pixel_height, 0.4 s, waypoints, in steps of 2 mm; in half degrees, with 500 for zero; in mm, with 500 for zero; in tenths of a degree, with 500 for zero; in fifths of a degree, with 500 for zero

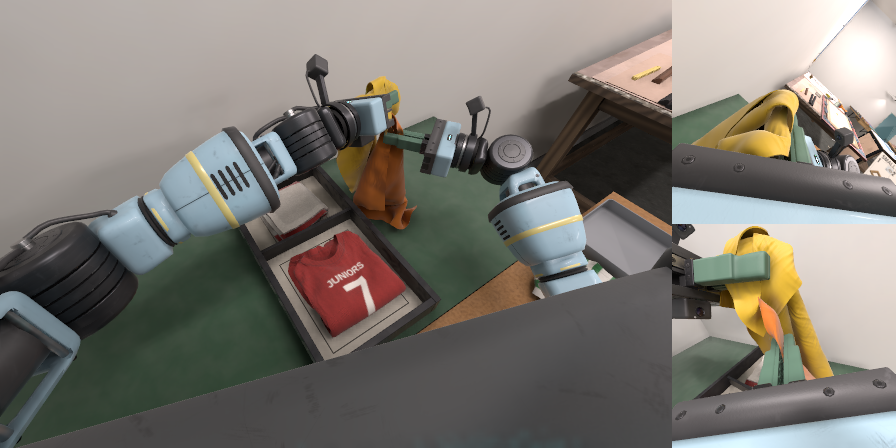R 106 369 502, -93 3 38, 38 1 93, 3. L 93 290 504, 65 12 75, 71 -42 -56, 3. Base. Head -15 52. Camera 1398, 0 79 61, 100 0 0

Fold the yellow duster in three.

R391141509500500500498 L388097554500500500499
